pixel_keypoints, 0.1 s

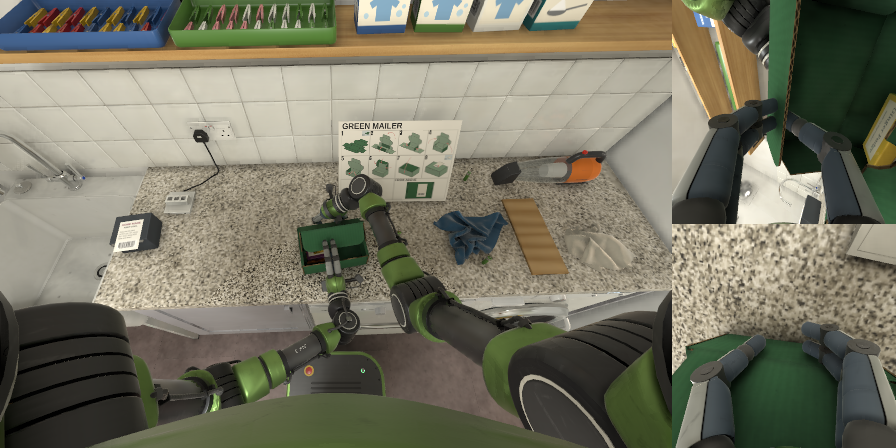R -29 -13 966, -21 30 93, 93 -24 29, 40, tips 0 -29 146, 12 27 146, -12 28 147. L -21 64 829, -17 -98 7, -8 8 99, 0, tips 0 3 143, 12 -14 148, -12 -14 149. Base. Head 0 60. Camera 895, 0 -50 -87

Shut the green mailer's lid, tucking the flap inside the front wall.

R498476501482498499500490502t500499500i500500500m500500500 L499591488492532501492531502t500500500i500501500m500501500 B500500500
